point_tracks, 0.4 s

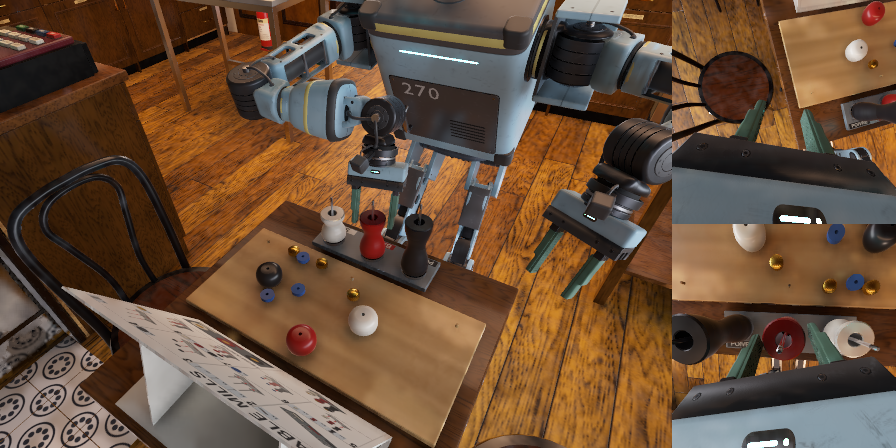R 76 -10 844, -6 92 39, -95 -17 25, 64. L 323 80 615, -37 84 41, -53 -55 65, 50. Base. Camera 1430, -5 -75 -66
0: (377.7, 161.1, 0.797)
1: (392.0, 221.7, 0.833)
2: (352.2, 215.0, 0.854)
10: (601.6, 208.1, 0.567)
11: (531.4, 262.2, 0.638)
12: (572.3, 291.8, 0.593)
base: (0.000, 0.000, 0.000)

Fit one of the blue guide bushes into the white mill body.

0: (377.9, 157.7, 0.793)
1: (392.2, 218.9, 0.828)
2: (352.1, 212.1, 0.849)
10: (601.6, 208.0, 0.566)
11: (531.4, 262.1, 0.638)
12: (572.3, 291.8, 0.592)
